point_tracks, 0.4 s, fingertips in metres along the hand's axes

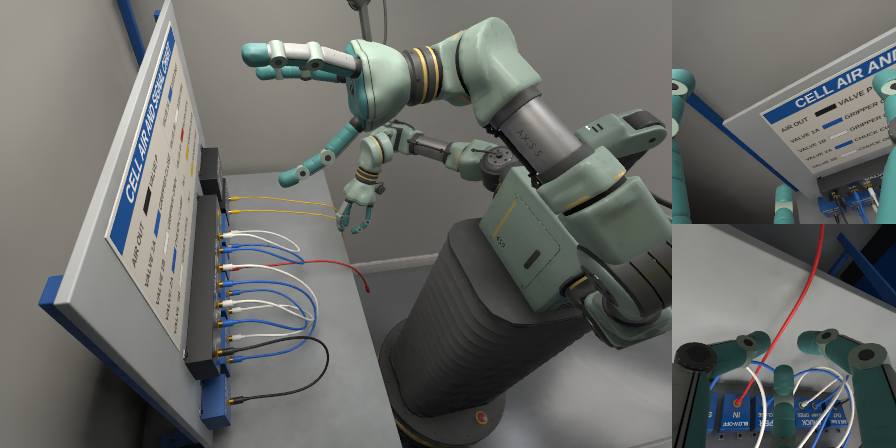R 34 6 1002, -30 84 45, 20 52 -83, 26, tips 0 -21 147, 18 11 147, -18 10 147. L -69 -129 376, -97 22 -7, -21 -73 65, 142, tips 0 82 147, 71 -41 147, -71 -41 147. Base. Camera 1732, 8 -67 -74
0: (360.5, 188.7, 0.948)
1: (344.9, 221.0, 1.022)
2: (348.6, 229.4, 0.983)
3 thumb: (0.000, -0.021, 0.147)
4 index: (0.018, 0.011, 0.147)
5 middle: (-0.018, 0.010, 0.147)
10: (377.4, 83.7, 0.384)
11: (265.6, 71.5, 0.428)
12: (279.3, 148.7, 0.323)
13 thumb: (0.000, 0.082, 0.147)
14 index: (0.071, -0.041, 0.147)
15 middle: (-0.071, -0.041, 0.147)
base: (0.000, 0.000, 0.000)

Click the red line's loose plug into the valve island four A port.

0: (369.7, 203.9, 1.008)
1: (359.1, 236.6, 1.076)
2: (358.6, 242.9, 1.033)
4 index: (0.019, 0.011, 0.147)
5 middle: (-0.019, 0.010, 0.147)
10: (377.4, 83.7, 0.384)
11: (265.7, 71.4, 0.428)
12: (279.3, 148.6, 0.323)
